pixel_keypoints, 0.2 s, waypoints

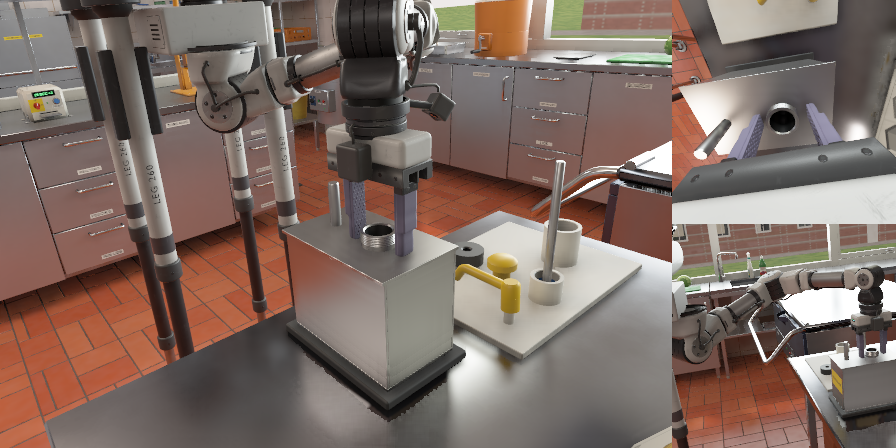R 50 12 572, 7 91 40, 68 25 -69, 61. Camera 1330, -7 -91 -40

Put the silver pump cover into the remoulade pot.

R538351494516493499571523493
